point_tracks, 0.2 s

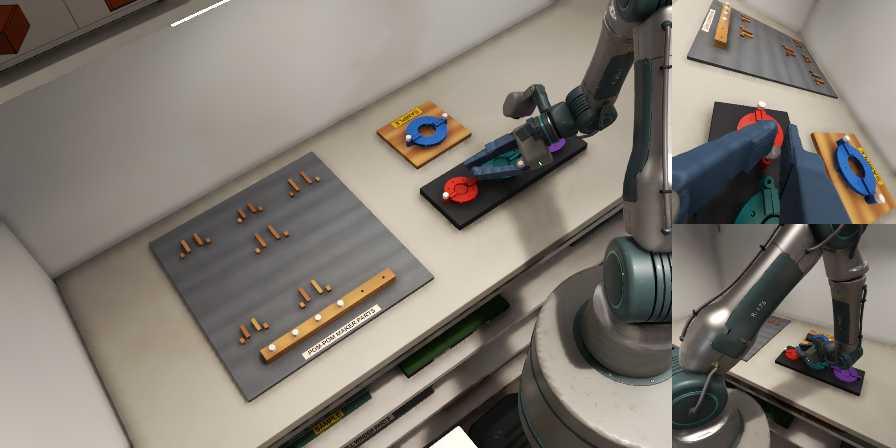R 279 -119 1325, -81 40 41, -22 -88 43, 10. Base. Camera 1074, -11 -61 -78
0: (526.4, 138.0, 1.276)
1: (473.6, 171.0, 1.319)
2: (469.2, 158.9, 1.332)
base: (0.000, 0.000, 0.000)

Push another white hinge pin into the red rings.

0: (526.4, 139.0, 1.278)
1: (473.6, 171.4, 1.322)
2: (469.5, 160.3, 1.334)
